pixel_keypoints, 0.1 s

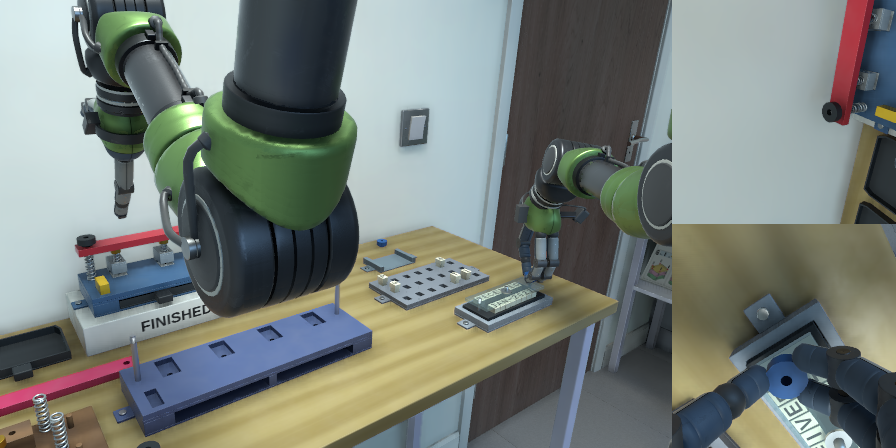R 367 90 995, -2 94 34, 13 34 -93, 13, tips 0 -16 145, 12 13 146, -12 14 146. L -315 -91 736, -49 28 82, 30 94 -14, 126, tips 0 75 145, 12 -74 147, -12 -74 147. Base. Camera 471, 2 -94 -34

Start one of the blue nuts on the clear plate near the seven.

R703480500690567494695574506t500502500i500499500m500499500 L288346496 B500500500
